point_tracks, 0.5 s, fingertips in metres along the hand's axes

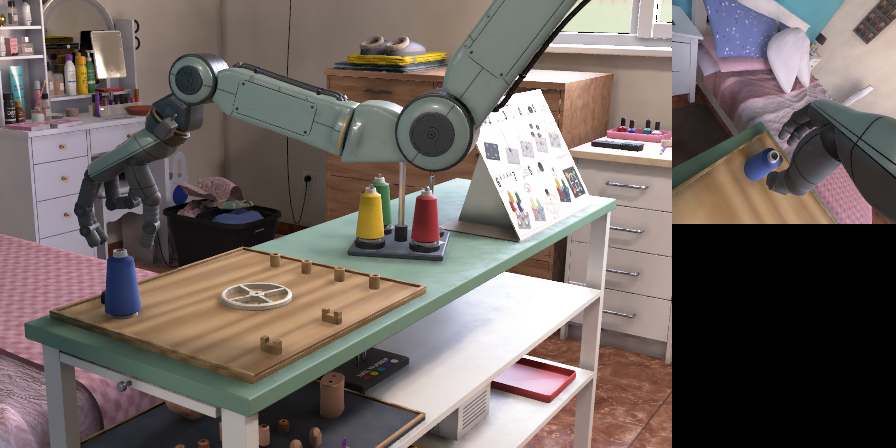R -316 17 1282, -1 97 25, -97 -6 22, 59, tips 20 17 149, 31 95 150, 8 95 150, -13 48 80. Base. Camera 464, 1 -97 -25
0: (116.1, 153.7, 1.253)
1: (145.3, 236.0, 1.274)
2: (96.2, 232.5, 1.291)
3 thumb: (0.020, 0.017, 0.149)
4 index: (0.031, 0.095, 0.150)
5 middle: (0.008, 0.095, 0.150)
6 ring: (-0.013, 0.048, 0.080)
base: (0.000, 0.000, 0.000)

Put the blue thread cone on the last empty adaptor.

0: (115.6, 185.4, 1.258)
1: (144.6, 267.0, 1.279)
2: (95.5, 263.0, 1.296)
4 index: (0.031, 0.095, 0.149)
